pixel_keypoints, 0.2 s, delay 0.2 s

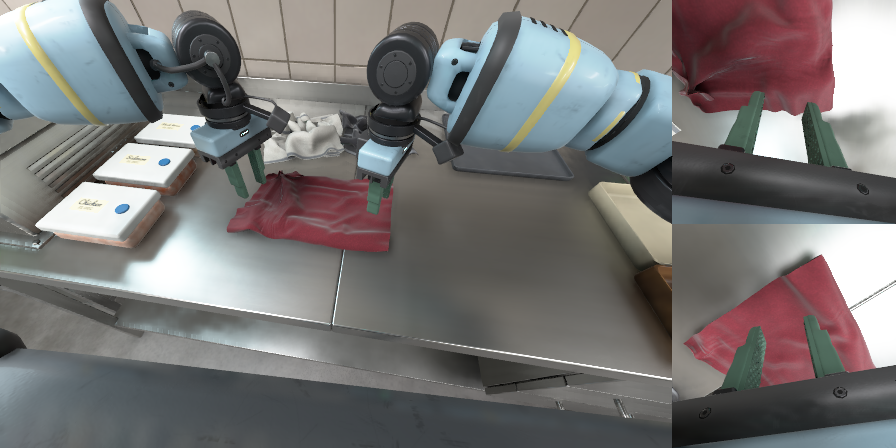R 77 -45 437, 0 66 75, -50 65 -58, 37. L -158 -75 456, 1 67 74, -51 64 -57, 37. Base. Head 6 53. Camera 394, 0 -61 -79

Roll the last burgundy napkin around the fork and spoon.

R553383457544457477537494460 L385355460399467463417434479 B500500500 E499500
